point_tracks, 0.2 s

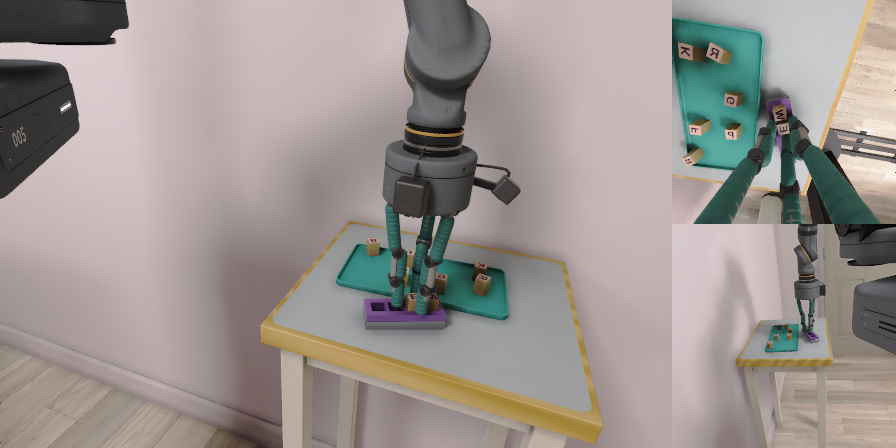R 100 95 554, -3 90 43, 54 38 -75, 21. Base. Camera 361, 4 -90 -43
0: (422.1, 212.3, 0.502)
1: (400.6, 287.8, 0.570)
2: (421.9, 303.8, 0.539)
base: (0.000, 0.000, 0.000)

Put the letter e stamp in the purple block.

0: (421.9, 212.3, 0.502)
1: (398.1, 285.8, 0.574)
2: (424.4, 306.0, 0.535)
